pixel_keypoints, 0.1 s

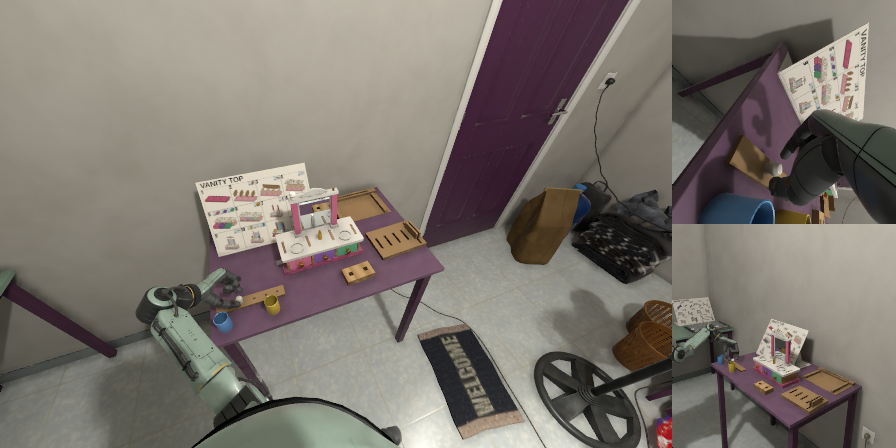R -333 242 853, 57 53 62, -11 -70 70, 19, tips 20 30 149, 20 83 150, 8 52 89, -13 48 79. Base. Head -23 43. Camera 805, 0 -73 -69

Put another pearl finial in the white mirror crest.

R370588508401615512403603503t500503500i500497500m500500499r500500499 E500500
